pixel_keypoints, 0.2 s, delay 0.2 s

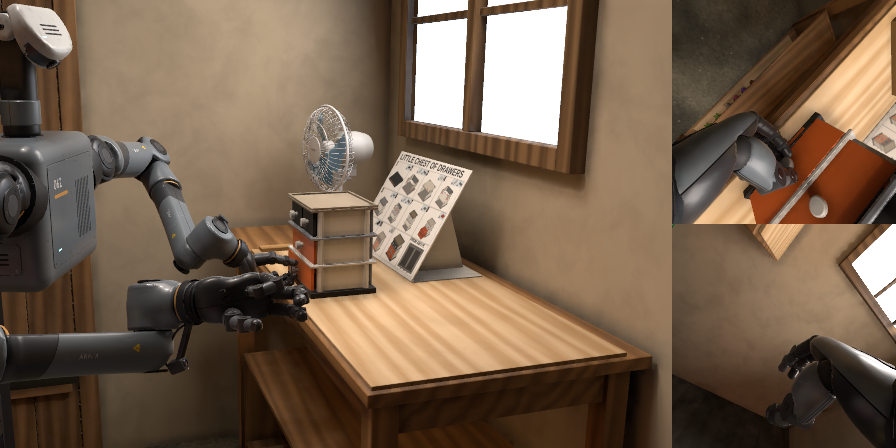R -79 122 964, 52 6 -85, 83 -25 50, 50, tips 17 14 124, 27 80 125, 6 80 125, -13 40 67. L -105 107 1685, 95 -3 32, 11 -90 -43, 13, tips 18 -29 124, 25 -62 124, 6 -56 124, -14 -43 56. Base. Camera 1262, 1 -98 -21

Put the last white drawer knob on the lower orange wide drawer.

R403615501416648499464623502t500500500i500500500m500500500r500500500 L403573501455555500453581504t499505499i500495501m500485501r500502506 B500500500
